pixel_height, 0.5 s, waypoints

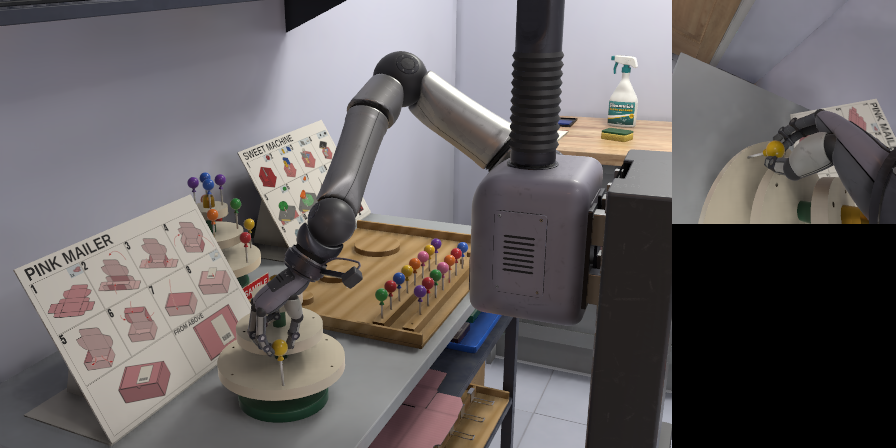R -104 530 1007, 0 100 6, -93 2 -36, 18, tips 12 22 104, 20 53 105, 4 51 105, -8 36 47. Base. Camera 676, -1 32 95, 100 3 0

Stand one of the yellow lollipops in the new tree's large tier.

R278349136500500500485t501518495i499493498m500489495r500499501
